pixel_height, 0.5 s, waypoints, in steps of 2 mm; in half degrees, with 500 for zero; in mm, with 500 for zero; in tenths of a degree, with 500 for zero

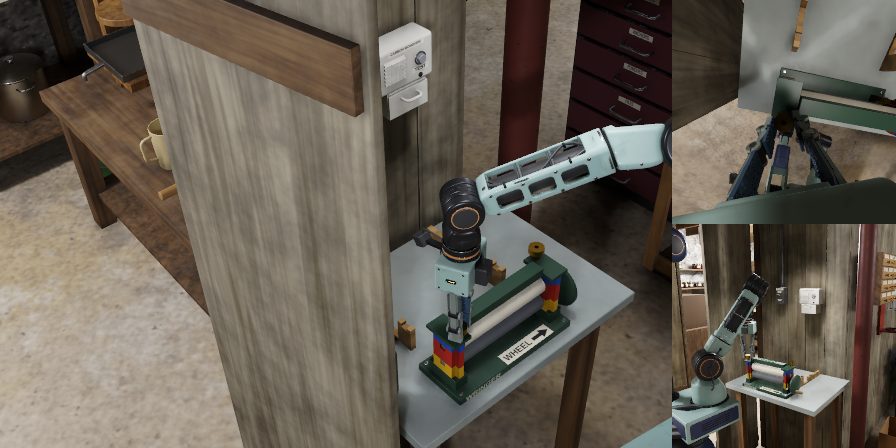R 130 1165 1048, 0 100 0, 44 0 90, 29. Base. Camera 2114, -5 65 75, 100 8 0

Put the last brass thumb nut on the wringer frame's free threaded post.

R458324474501629500471 B500500500
